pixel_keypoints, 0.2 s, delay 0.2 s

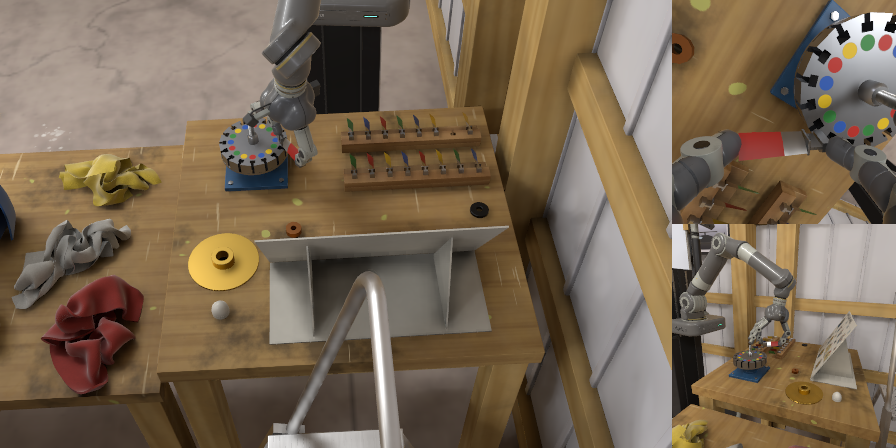R -98 -169 1534, -7 50 86, -55 -74 39, 68, tips 0 -47 176, 30 94 176, 0 45 178, -30 94 176. Base. Camera 1217, -3 -63 -77

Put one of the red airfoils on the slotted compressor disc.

R408348490417422491415379492t500512498m500481497r500500500
